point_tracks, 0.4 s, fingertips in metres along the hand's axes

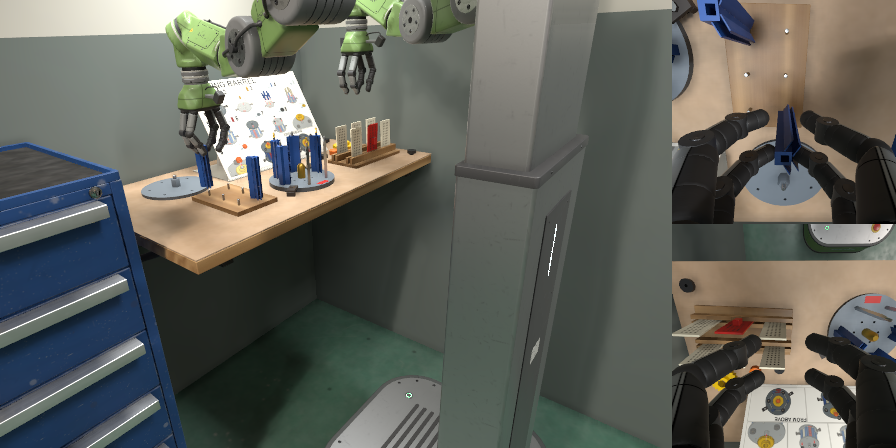R 62 -390 1256, 4 92 40, -62 33 -71, 38, tips 18 -27 147, 18 27 146, -18 27 147, -18 -27 146. L -313 -186 1061, 4 91 41, -65 33 -68, 26, tips 18 21 146, 18 -21 147, -18 -14 148, -18 15 148. Base. Camera 1179, -4 -92 -40
0: (355.8, 41.6, 1.208)
1: (362.3, 85.7, 1.277)
2: (350.6, 88.0, 1.236)
3 thumb: (0.018, -0.027, 0.147)
4 index: (0.018, 0.027, 0.146)
5 middle: (-0.018, 0.027, 0.147)
6 ring: (-0.018, -0.027, 0.146)
10: (197.4, 95.2, 1.012)
11: (197.2, 148.3, 1.045)
12: (213.6, 144.3, 1.077)
13 thumb: (0.018, 0.021, 0.146)
14 index: (0.018, -0.021, 0.147)
15 middle: (-0.018, -0.014, 0.148)
16 ring: (-0.018, 0.015, 0.148)
base: (0.000, 0.000, 0.000)

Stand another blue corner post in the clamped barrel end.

0: (355.9, 41.6, 1.208)
1: (362.4, 85.7, 1.277)
2: (350.7, 88.0, 1.235)
6 ring: (-0.018, -0.027, 0.147)
10: (214.9, 55.0, 0.989)
11: (213.3, 110.4, 1.026)
12: (231.9, 107.9, 1.049)
15 middle: (-0.018, -0.006, 0.145)
16 ring: (-0.018, 0.006, 0.145)
